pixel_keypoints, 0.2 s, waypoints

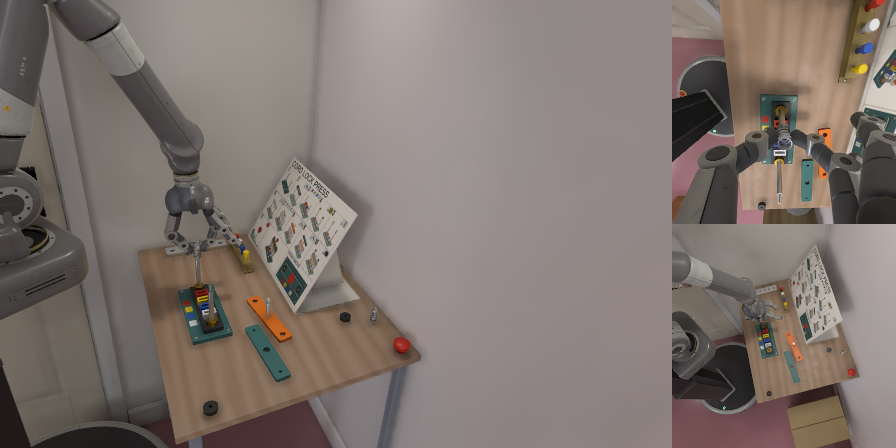R -362 55 1127, -3 88 48, 90 -19 41, 15, tips 0 -20 175, 30 95 176, 0 18 177, -30 103 173. Base. Camera 1543, 9 -88 -46

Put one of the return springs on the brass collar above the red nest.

R354471502356534505364531500t500510496i500500500m500485494r500505496 B500500500
